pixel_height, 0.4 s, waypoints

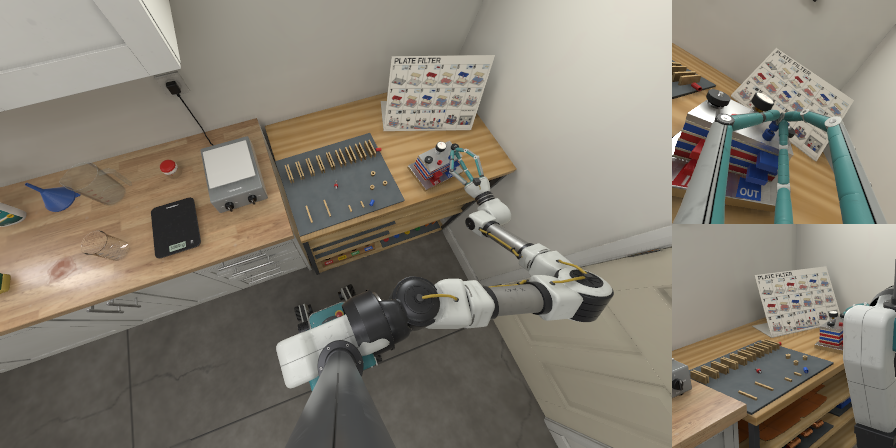R 475 837 629, -31 0 95, 95 -5 31, 5, tips 0 -14 200, 6 3 200, -6 3 199. Base. Camera 979, -1 93 36, 100 1 0

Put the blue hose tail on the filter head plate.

R455152135500500500497t500516495i496487496m504488496 B500500500
